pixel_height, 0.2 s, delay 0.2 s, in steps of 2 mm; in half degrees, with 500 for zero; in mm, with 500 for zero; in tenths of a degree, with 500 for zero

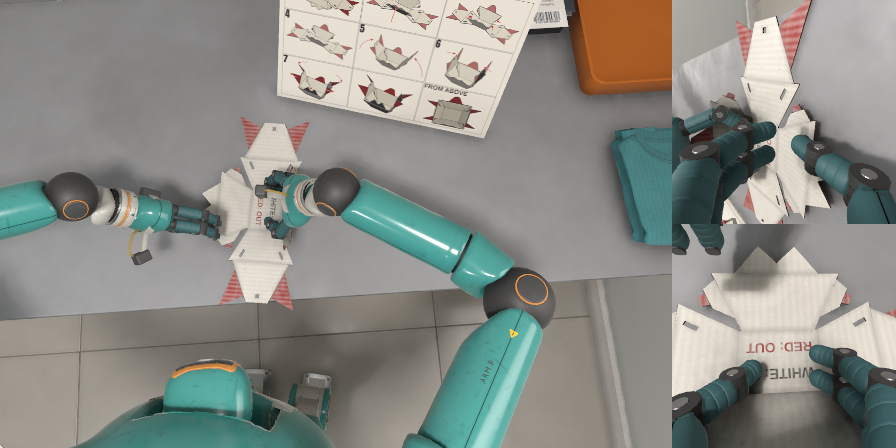R -121 931 234, -52 84 11, 7 -9 99, 40, tips 0 -27 145, 12 30 146, -12 29 145. L -228 893 183, 67 74 -5, -74 67 5, 13, tips 0 15 146, 12 -15 147, -12 -15 146. Base. Camera 1772, 0 98 21, 100 0 0

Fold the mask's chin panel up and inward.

R271208415498500499503t500497501i500500500m500500501 L208229428500499500501t500501500i500500500m500500500 B500500500
